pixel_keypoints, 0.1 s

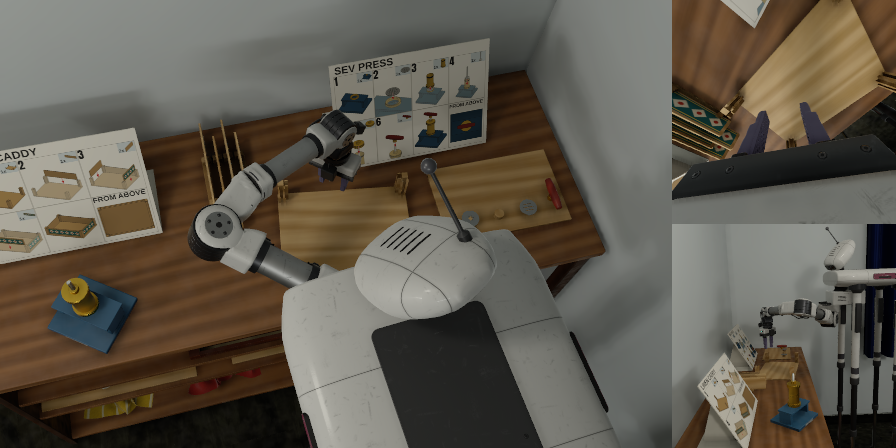R -6 -103 1751, -4 44 90, 91 39 -15, 44. Base. Camera 1714, 4 -43 -90

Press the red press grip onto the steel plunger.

R526392512509424510534435512 B500500500
